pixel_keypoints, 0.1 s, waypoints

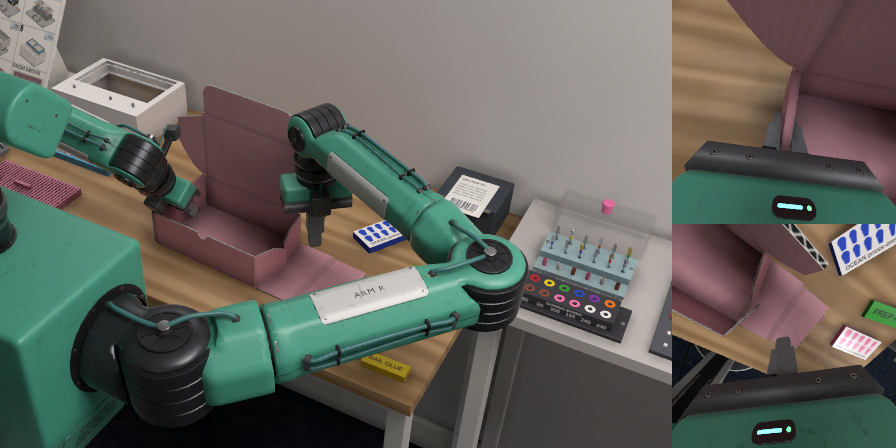R -35 23 1415, -4 79 61, 98 -10 19, 0. L -282 -28 1609, 25 38 89, 86 34 -39, 9. Base. Camera 993, 4 -79 -61

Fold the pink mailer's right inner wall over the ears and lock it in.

R492447502483534503496535499 L325443503358484504348478503 B501500500
